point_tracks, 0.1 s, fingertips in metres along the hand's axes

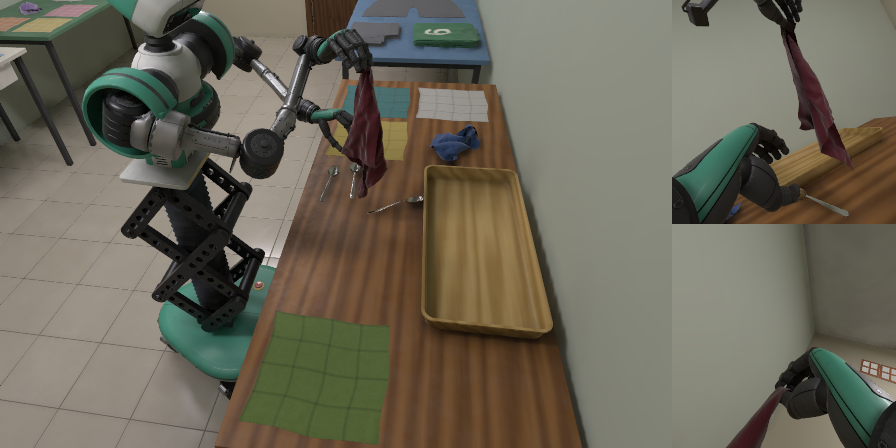R 69 -361 1031, 57 76 -33, 19 -50 -84, 0, tips 15 45 122, 20 55 125, 4 53 123, -13 50 122, -28 52 109. L 29 -245 1349, 53 84 1, -64 40 66, 45, tips 15 -17 124, 21 -76 125, 4 -77 125, -13 -77 122, -28 -79 110. Base. Camera 1680, -3 -75 -66
0: (335.3, 31.7, 1.070)
1: (364.0, 67.9, 1.039)
2: (366.2, 60.9, 1.023)
3 thumb: (0.015, 0.045, 0.122)
4 index: (0.020, 0.055, 0.125)
5 middle: (0.004, 0.053, 0.123)
6 ring: (-0.013, 0.050, 0.122)
7 little: (-0.028, 0.052, 0.109)
10: (323.3, 106.8, 1.349)
11: (337.8, 146.5, 1.371)
12: (352.0, 135.2, 1.328)
13 thumb: (0.015, -0.017, 0.124)
14 index: (0.021, -0.076, 0.125)
15 middle: (0.004, -0.077, 0.125)
16 ring: (-0.013, -0.077, 0.122)
17 little: (-0.028, -0.079, 0.110)
base: (0.000, 0.000, 0.000)

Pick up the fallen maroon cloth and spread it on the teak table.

0: (335.2, 31.6, 1.070)
1: (363.9, 67.8, 1.039)
2: (366.1, 60.8, 1.022)
3 thumb: (0.018, 0.065, 0.112)
4 index: (0.020, 0.041, 0.119)
5 middle: (0.004, 0.049, 0.121)
7 little: (-0.028, 0.053, 0.109)
10: (320.2, 107.0, 1.355)
11: (334.9, 146.4, 1.367)
12: (349.5, 133.8, 1.329)
13 thumb: (0.015, -0.016, 0.124)
17 little: (-0.027, -0.079, 0.110)
